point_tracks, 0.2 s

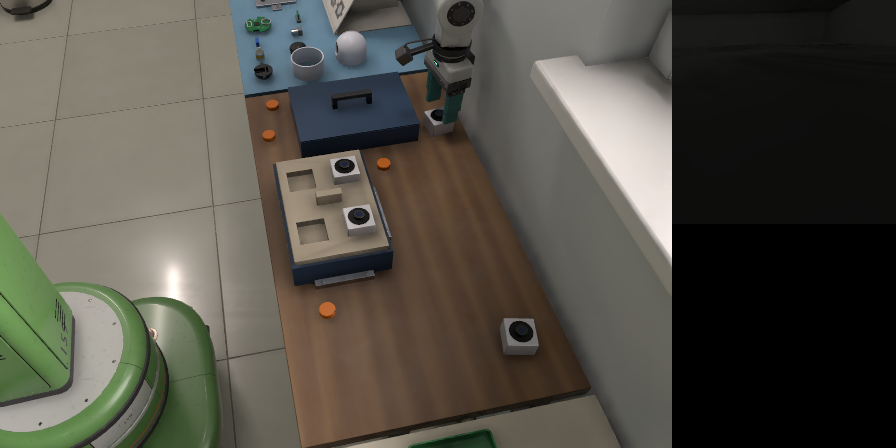R 208 -233 1165, 2 62 79, 36 73 -58, 60. Base. Camera 832, -2 -62 -78
0: (448.8, 53.4, 1.071)
1: (431.6, 92.5, 1.189)
2: (450.4, 117.5, 1.142)
base: (0.000, 0.000, 0.000)

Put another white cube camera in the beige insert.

0: (446.8, 61.3, 1.085)
1: (430.1, 99.2, 1.202)
2: (448.5, 124.2, 1.156)
